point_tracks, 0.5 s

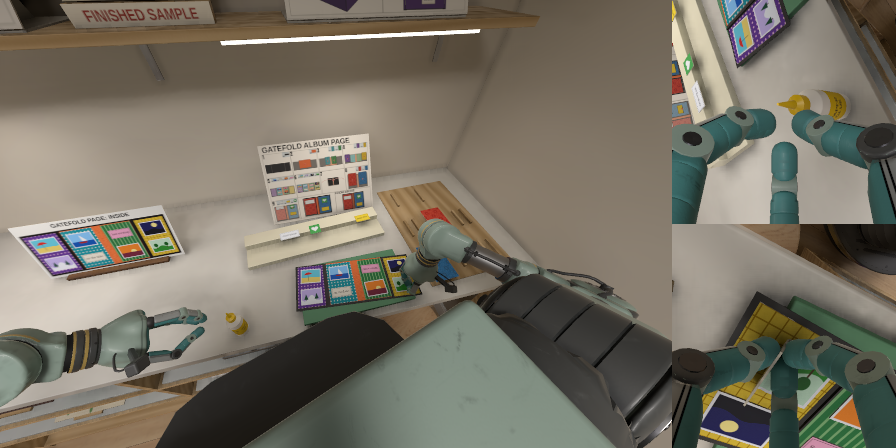R 233 192 702, -4 68 74, -98 10 -15, 2, tips 0 -12 146, 7 4 145, -6 4 145. L -302 217 485, 60 11 79, 24 92 -31, 14, tips 0 15 147, 13 -7 147, -14 -7 147. Base. Head -29 49. Camera 686, 0 -66 -75
0: (421.8, 263.5, 0.614)
1: (412.7, 283.8, 0.704)
2: (406.1, 284.8, 0.701)
3: (0.000, -0.012, 0.146)
4: (0.007, 0.004, 0.145)
5: (-0.006, 0.004, 0.145)
10: (120.2, 339.9, 0.390)
11: (195.9, 331.4, 0.480)
12: (195.1, 314.8, 0.491)
13: (0.000, 0.015, 0.147)
14: (0.013, -0.007, 0.147)
15: (-0.014, -0.007, 0.147)
base: (0.000, 0.000, 0.000)
head: (-0.498, 0.850)

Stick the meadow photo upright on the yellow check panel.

0: (421.6, 263.8, 0.616)
1: (412.8, 284.1, 0.706)
2: (405.3, 285.2, 0.702)
3: (0.000, -0.013, 0.146)
4: (0.008, 0.004, 0.144)
5: (-0.007, 0.004, 0.144)
10: (120.5, 339.6, 0.390)
11: (196.1, 331.2, 0.480)
12: (195.3, 314.6, 0.491)
14: (0.014, -0.007, 0.146)
15: (-0.014, -0.007, 0.146)
